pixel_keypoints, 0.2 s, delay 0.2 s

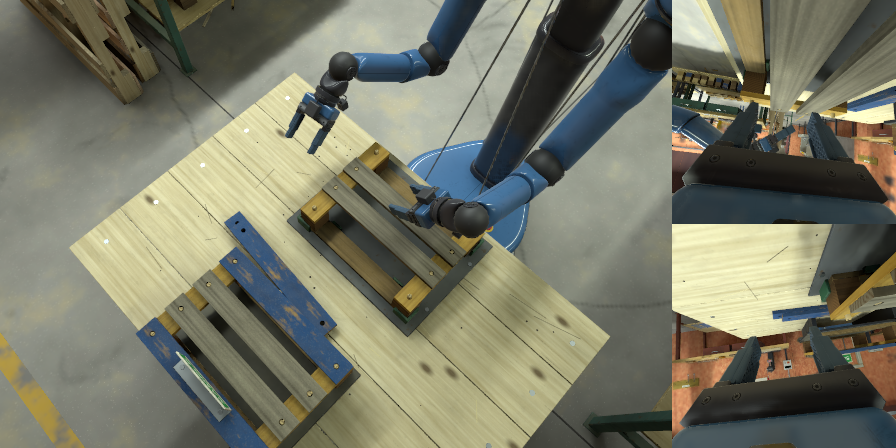R -93 -222 1374, -50 80 33, 77 59 -25, 69. L 175 -62 1290, -54 -24 81, -71 65 -28, 69. Base. Camera 1328, 0 -39 -92

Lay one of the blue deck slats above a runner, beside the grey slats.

R486318500 L600477500556479500579446500 B502488514
